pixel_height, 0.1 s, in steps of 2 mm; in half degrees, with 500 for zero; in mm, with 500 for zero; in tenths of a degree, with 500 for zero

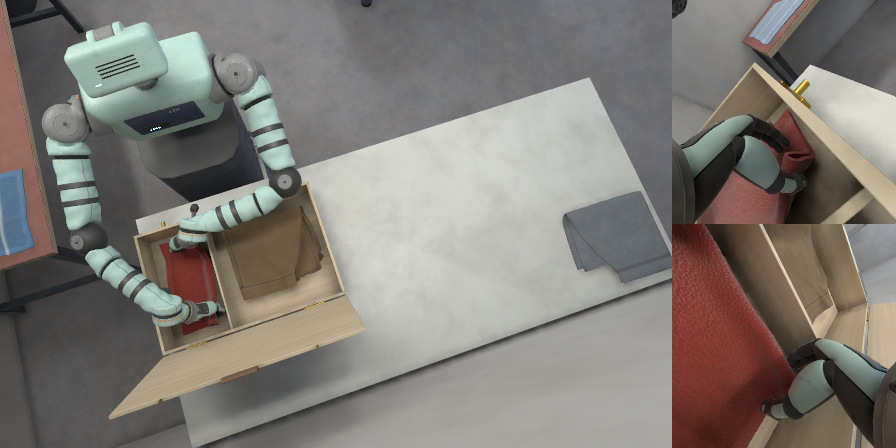R -380 1402 4, -15 94 -30, 92 24 31, 44, tips 12 11 104, 17 68 105, 4 68 105. L -457 1401 226, 13 99 5, 94 -13 32, 43, tips 12 -12 105, 18 -67 105, 3 -67 105. Base. Camera 2243, 1 98 20, 100 -1 0

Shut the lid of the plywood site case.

R208314426t500500500i500500500m500500500 L187243427500500500501t500500500m500500500 B500500500
